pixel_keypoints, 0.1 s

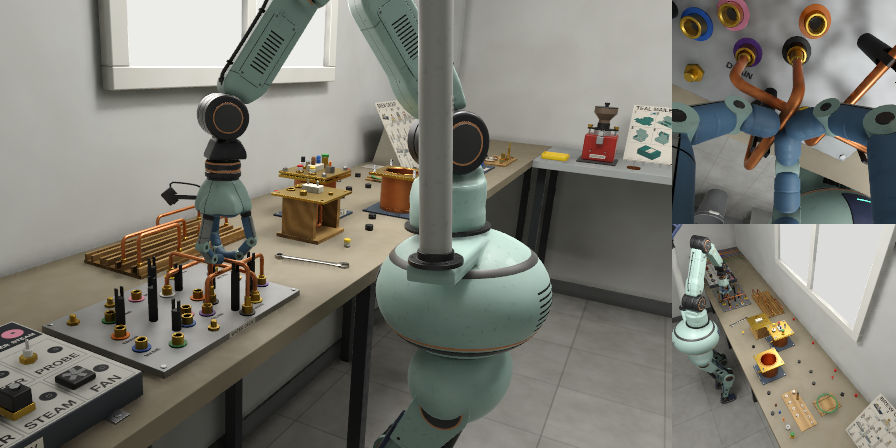R -196 67 1039, -4 97 25, 47 -20 86, 2, tips 0 -12 131, 7 6 130, -4 5 131. Base. Camera 1306, 5 -96 -28

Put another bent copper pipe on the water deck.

R387461502383564500393558504t500515488i483488482m517487480
